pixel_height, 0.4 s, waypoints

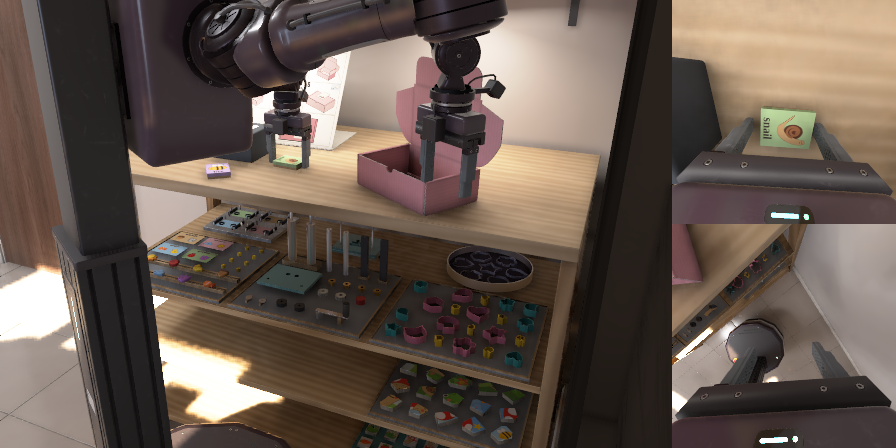R 179 354 976, 0 100 0, 56 0 -83, 79. L -119 492 1518, 0 100 1, 88 0 -47, 87. Base. Camera 506, 0 40 92, 100 0 0

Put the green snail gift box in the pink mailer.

R445181152500498500500 L288159015499501500490 B501500500
